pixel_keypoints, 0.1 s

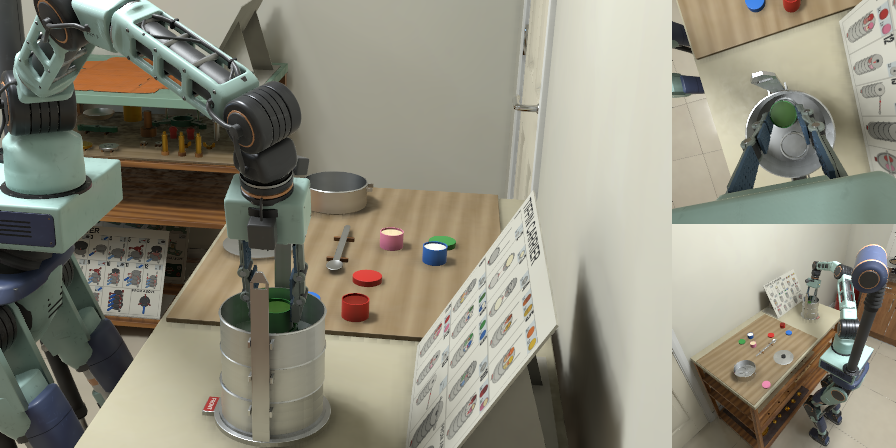R -79 103 1257, 1 80 61, 99 7 -12, 42. Base. Camera 1552, 2 -93 -36

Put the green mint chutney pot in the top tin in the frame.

R434510501417616501460621501 B500500500
